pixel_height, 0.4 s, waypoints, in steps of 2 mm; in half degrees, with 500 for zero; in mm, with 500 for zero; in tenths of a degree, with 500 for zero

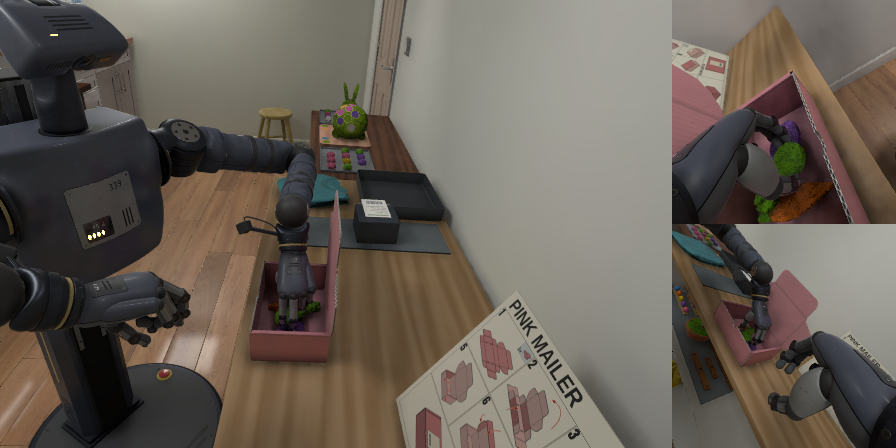R -218 444 442, 26 94 23, 71 -34 61, 34, tips 15 22 125, 24 71 126, 6 71 125, -10 40 66, -22 39 60. L -55 615 671, 0 100 0, -18 -1 98, 42, tips 14 -16 125, 24 -73 126, 6 -73 125, -11 -43 56, -22 -41 51. Base. Camera 1428, 4 50 87, 100 -8 0

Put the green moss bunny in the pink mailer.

R158326492500500500499t500500500i500501500m500501501r500500500l500500500 L285313407500500500524t501511500i500486500m500486500r500501504l500500503
